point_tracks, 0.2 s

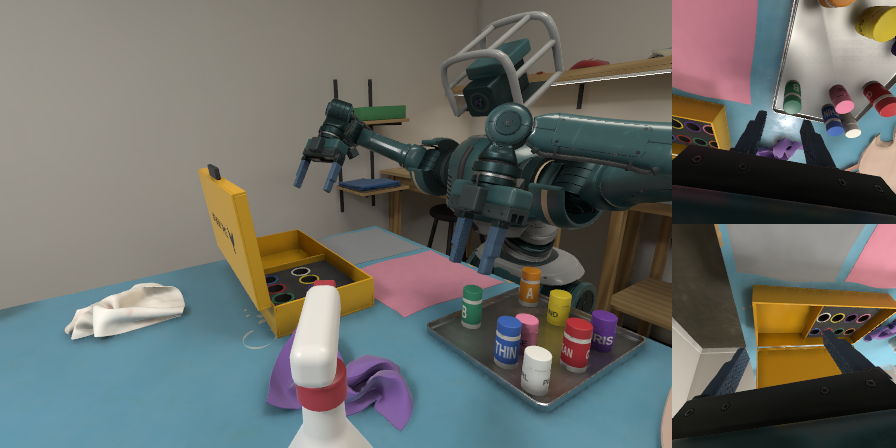R -60 -100 893, -34 93 -14, 73 17 -66, 100. L 212 58 549, -22 97 14, 47 23 -85, 47. Base. Camera 338, -6 -96 -29
0: (327.5, 141.8, 0.910)
1: (296.1, 181.8, 0.933)
2: (328.4, 186.3, 0.854)
10: (491.0, 184.9, 0.533)
11: (487.4, 266.7, 0.521)
12: (453.6, 253.3, 0.578)
base: (0.000, 0.000, 0.000)

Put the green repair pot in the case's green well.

0: (329.0, 144.0, 0.928)
1: (299.5, 184.2, 0.952)
2: (332.3, 188.2, 0.875)
10: (495.0, 188.2, 0.527)
11: (490.6, 270.8, 0.515)
12: (456.6, 257.3, 0.570)
